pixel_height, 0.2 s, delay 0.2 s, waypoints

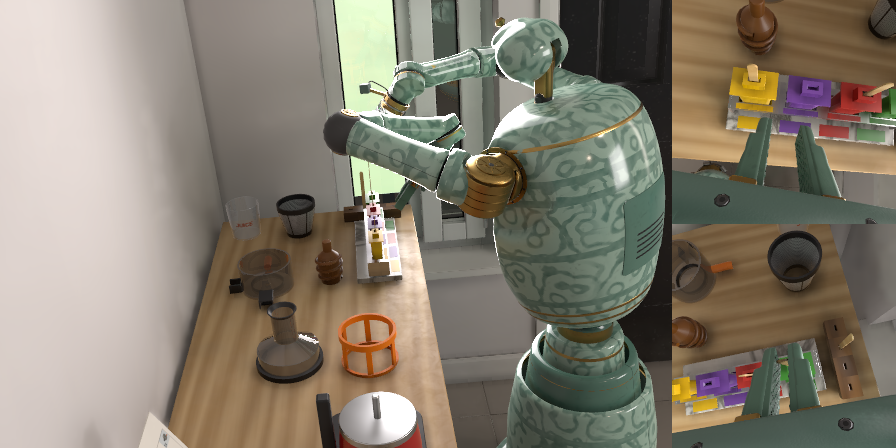R -1 792 1941, -57 82 0, 0 -1 100, 9. L 67 865 1762, -55 83 6, 10 0 99, 23. Base. Camera 1040, -5 46 89, 99 10 0

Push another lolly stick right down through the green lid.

R367150240500500500499 L400201175500499501499 B500500500
